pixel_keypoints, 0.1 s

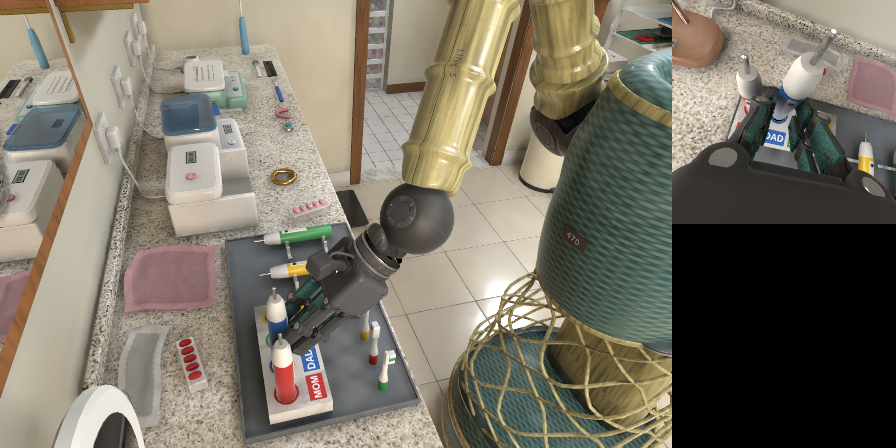R -58 144 624, -67 66 35, -23 -63 75, 25. Camera 1428, 1 -77 -63

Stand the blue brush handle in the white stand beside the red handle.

R514580503457670520454651490
